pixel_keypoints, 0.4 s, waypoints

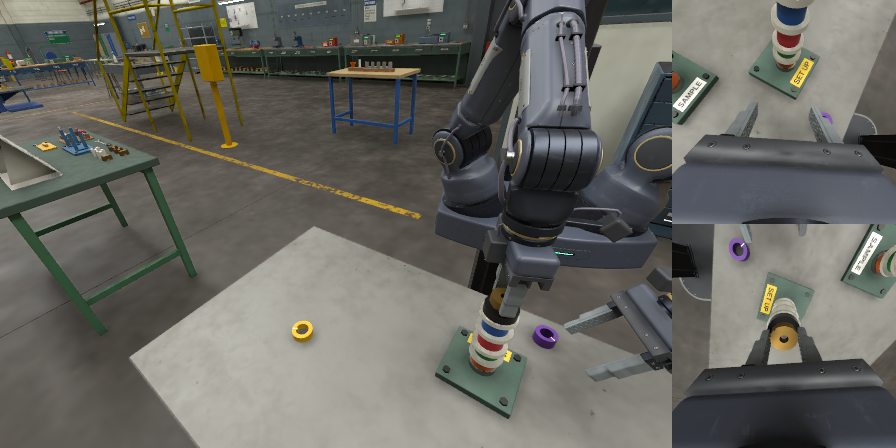R 261 113 468, 6 83 55, -23 55 -81, 38. L 404 202 491, -60 58 55, 21 -55 81, 74. Base. Camera 561, -6 -83 -55

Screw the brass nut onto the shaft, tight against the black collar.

R688513500663584510672634489 L836639500734649500761725500 B500500500
